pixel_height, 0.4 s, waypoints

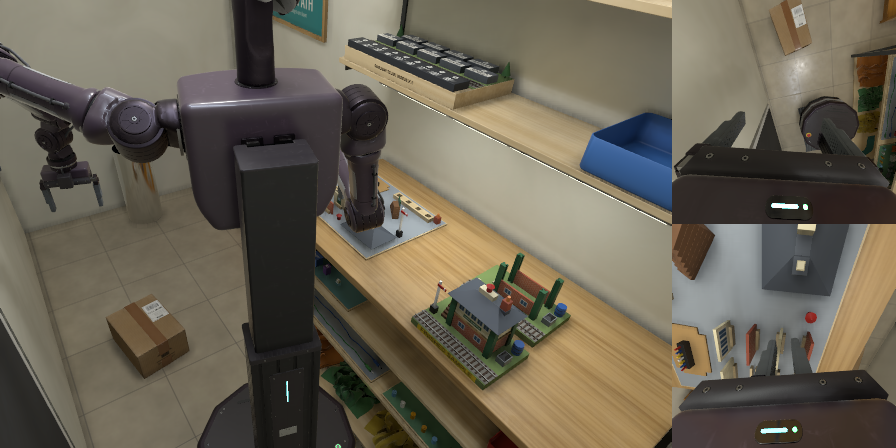R 73 858 1349, 0 100 8, -67 6 -74, 20. L -691 768 1090, 0 100 0, 95 0 31, 110. Base. Camera 941, 3 59 81, 100 -5 0

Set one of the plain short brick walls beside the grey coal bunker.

R327194073491526501500 L076203173500500500500 B500500500
